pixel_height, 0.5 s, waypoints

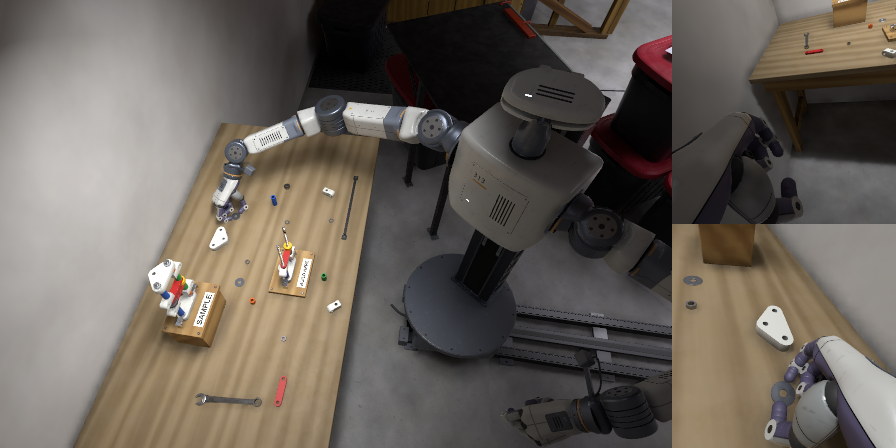R -378 1161 816, 22 94 -26, -76 0 -65, 14, tips 18 26 107, 17 66 108, 7 44 69, -10 41 61, -22 40 56. L 355 1018 191, -14 94 32, 94 3 33, 16, tips 18 -26 107, 17 -68 108, 6 -44 74, -10 -40 66, -21 -39 59. Base. Camera 1157, -3 83 56, 100 4 0

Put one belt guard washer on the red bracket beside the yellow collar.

R234214014500499500497t500501499i501497499m500500500r500500500l500500500 L517407139500500500499t500500500i501500500m500500499r500500500l500500500 B500500500
